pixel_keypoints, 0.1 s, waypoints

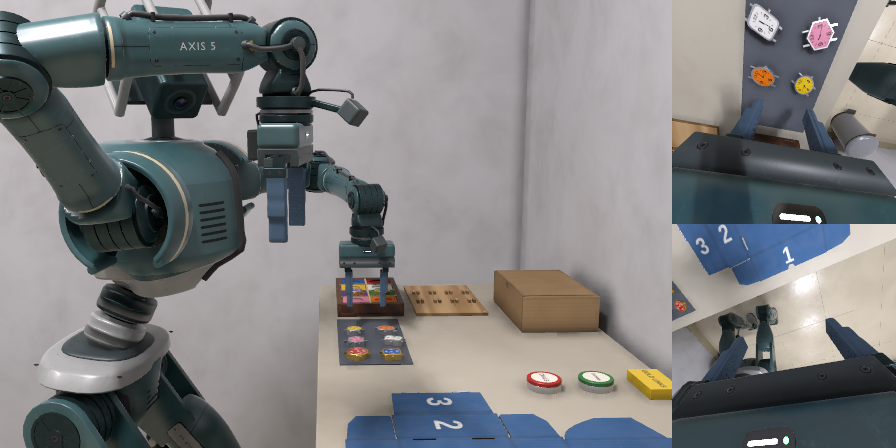R -58 -1 834, 1 99 16, -12 16 -98, 110. L 62 156 1410, 0 99 17, -100 1 -1, 56. Base. Camera 1246, -1 -99 -16

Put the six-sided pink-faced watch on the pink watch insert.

R450349500 L527530481509618481547618481
